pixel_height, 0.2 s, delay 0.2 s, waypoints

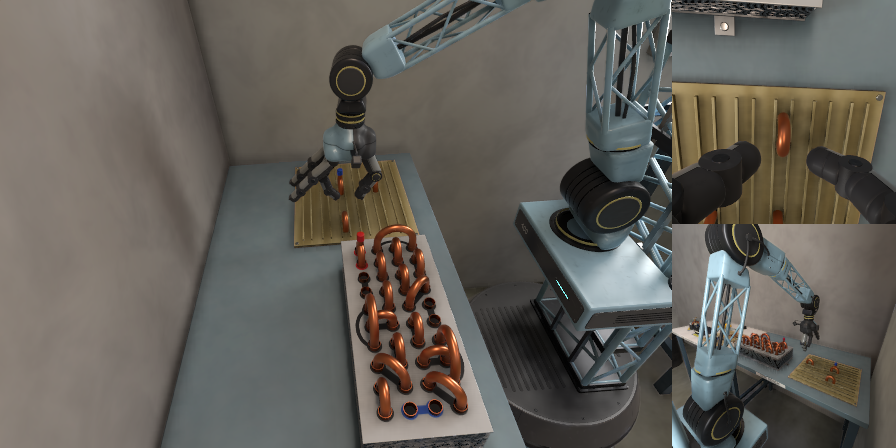R 2 559 746, -5 100 -1, -100 -6 -7, 33, tips 0 -29 175, 30 124 157, 0 27 178, -30 124 157. Base. Camera 694, -3 66 75, 100 5 0

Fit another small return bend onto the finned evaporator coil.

R344202078500500501501t500500500i500500500m500500500r500500500 B500500500
